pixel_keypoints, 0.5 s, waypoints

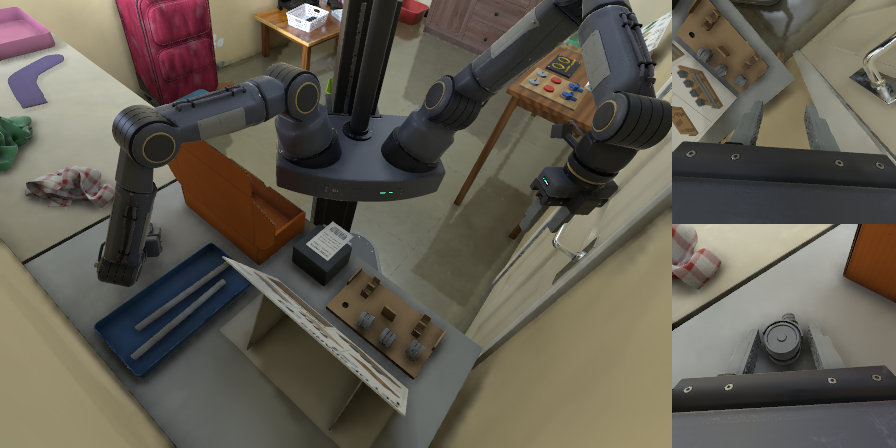R -520 23 1009, -23 -34 91, 97 -5 22, 54. L 375 1 678, -13 64 76, 99 2 16, 46. Base. Camera 868, 13 -64 -76

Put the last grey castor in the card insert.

R302541507295513500325509503 L744428500 B500500500
